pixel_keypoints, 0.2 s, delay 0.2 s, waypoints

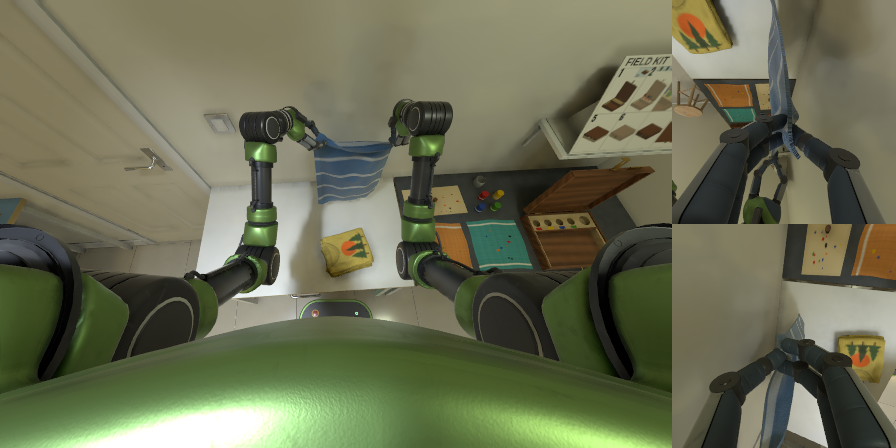R 194 -282 740, 1 11 99, 28 95 -10, 0, tips 0 -7 144, 12 5 146, -12 -2 144. L -52 -272 735, 62 13 78, -10 -97 24, 0, tips 0 9 145, 12 -4 148, -12 -5 147. Base. Head 0 66. Camera 1820, 0 -40 -91

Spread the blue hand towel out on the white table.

R568341501556367501558375501t500525484i500478488m500487492 L455349501483370502484381499t500472483i500524486m500523487 B500500500
